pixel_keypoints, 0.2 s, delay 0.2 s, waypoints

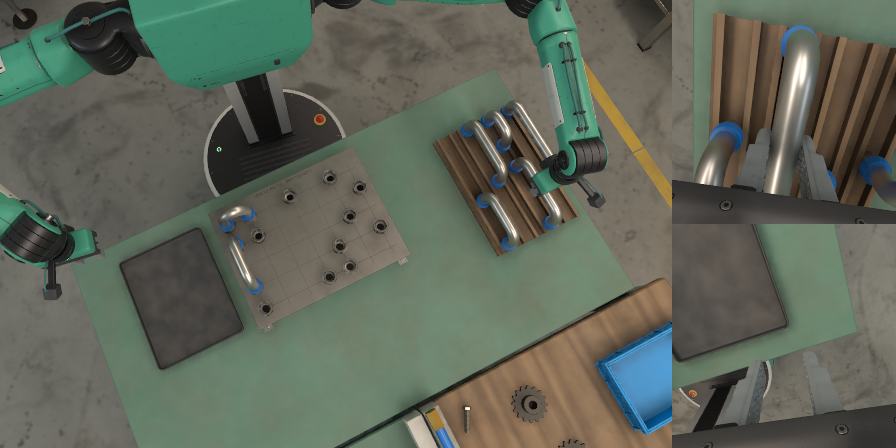R -533 71 1061, 0 23 97, -95 29 -7, 35. L 498 -86 1189, 1 23 97, -90 43 -10, 25. Base. Camera 2081, -1 -24 -97

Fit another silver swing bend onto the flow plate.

R224532500 L724420498699447499706443498 B500501500
